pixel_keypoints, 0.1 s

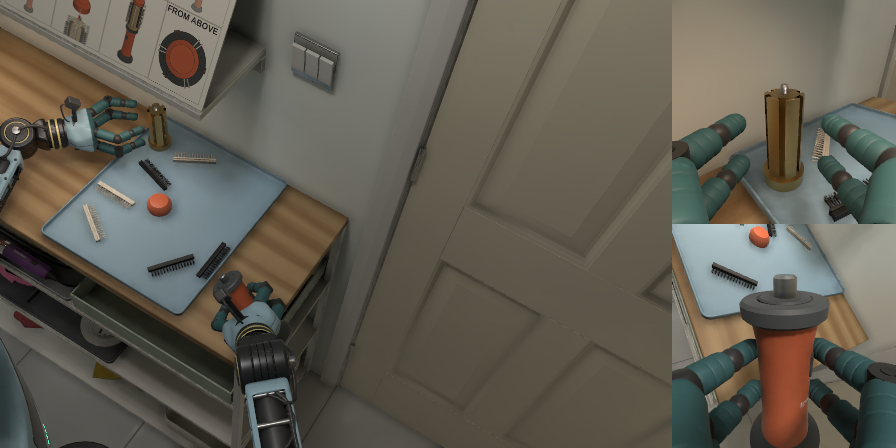R -148 135 1182, -22 -27 94, 80 -60 2, 34, tips 19 -24 130, 19 26 131, -19 25 131, -19 -24 130. L -413 -205 1468, 92 -18 34, 34 80 -50, 55, tips 19 36 131, 19 -36 131, -19 -36 131, -19 36 131. Base. Camera 1213, 13 -56 -81

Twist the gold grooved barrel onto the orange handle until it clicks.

R418666499401631500419610499t500530487i500453469m500455471r500544473 L249358504314368503305325505i500500500m500500500r500500500 B500500500
